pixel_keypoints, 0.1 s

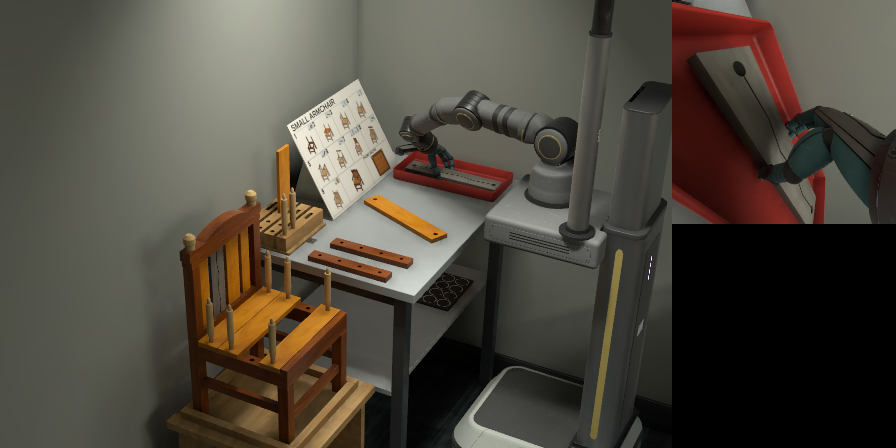R 333 -155 3360, 35 90 27, 51 -42 75, 52, tips 14 7 105, 18 71 105, 4 72 105. Base. Camera 1782, 0 -88 -47

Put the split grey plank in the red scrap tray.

R594371500603430502611419499t502520497i499487498m500492499 B500500500
